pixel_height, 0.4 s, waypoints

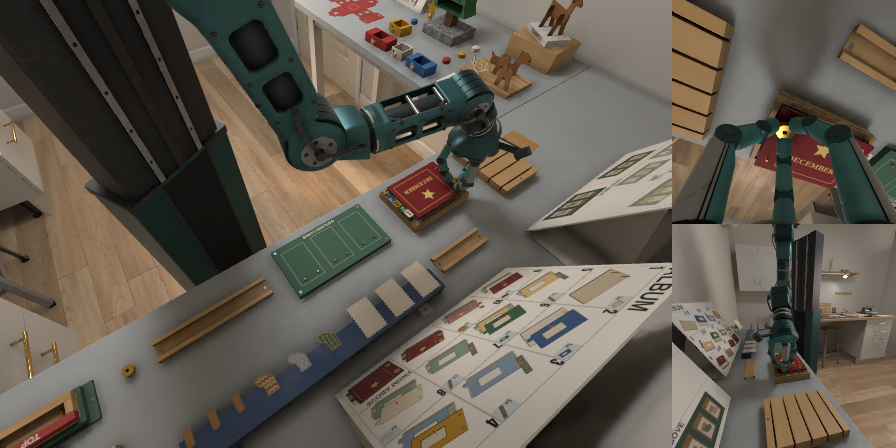R 269 549 502, 0 100 -1, -87 0 -50, 14, tips 0 -15 152, 13 8 152, -13 8 152. Base. Camera 607, -1 82 57, 100 1 0

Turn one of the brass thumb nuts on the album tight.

R456179057500459501502t500499500i501500500m499500500 B500500500
